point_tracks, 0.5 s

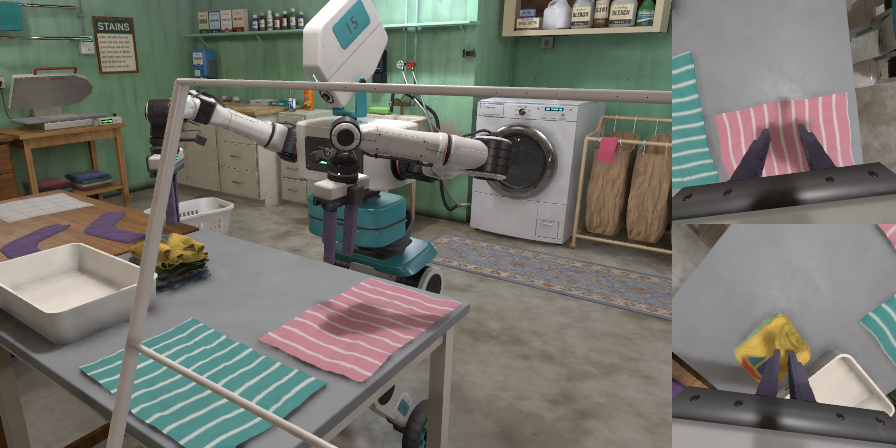R -402 -12 1346, 1 95 31, 0 31 -95, 15. L 6 63 1175, -5 93 35, 64 -24 73, 51. Base. Camera 553, -1 -95 -30
0: (167.1, 170.3, 1.309)
1: (174.1, 216.0, 1.362)
2: (170.1, 220.2, 1.329)
10: (340.6, 199.2, 1.133)
11: (348.0, 247.5, 1.201)
12: (326.9, 256.9, 1.149)
base: (0.000, 0.000, 0.000)

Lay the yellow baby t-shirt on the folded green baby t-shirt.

0: (168.8, 181.2, 1.317)
1: (177.9, 226.8, 1.366)
2: (169.8, 230.4, 1.338)
10: (340.6, 199.1, 1.133)
11: (348.0, 247.5, 1.201)
12: (326.8, 256.8, 1.149)
